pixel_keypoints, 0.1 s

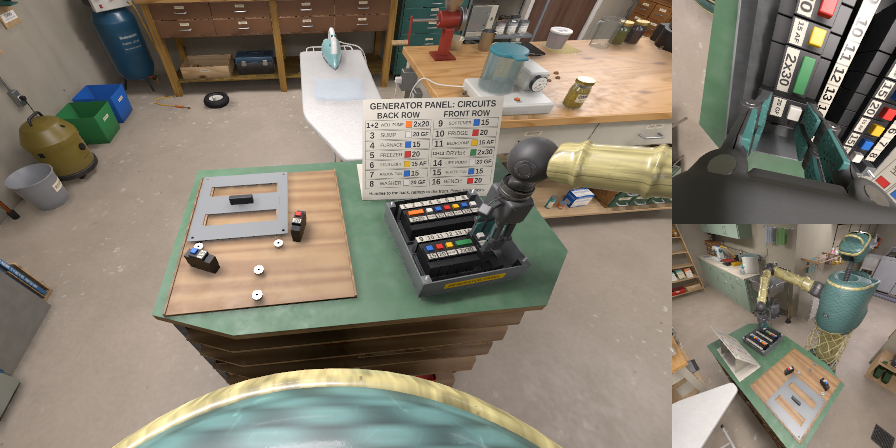R 376 31 761, -1 67 74, -20 -73 65, 41. Base. Head -1 48. Camera 1567, 0 -67 -74

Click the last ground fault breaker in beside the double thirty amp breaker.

R667472515653535518642512509 B500500500
